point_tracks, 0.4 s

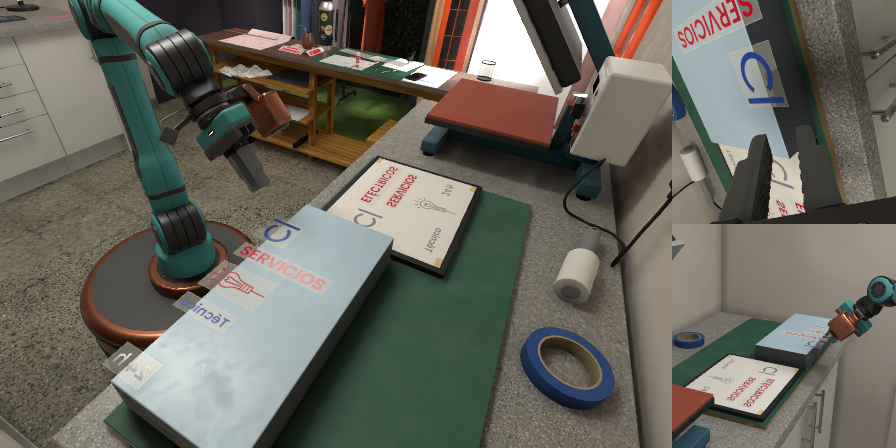R -137 -73 633, 51 83 22, -66 22 72, 19. Camera 474, 5 -78 -63
0: (216.9, 120.0, 0.607)
1: (262.7, 177.7, 0.619)
2: (251.3, 184.5, 0.647)

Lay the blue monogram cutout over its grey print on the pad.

0: (211.4, 138.5, 0.613)
1: (261.4, 191.0, 0.621)
2: (250.3, 199.4, 0.649)
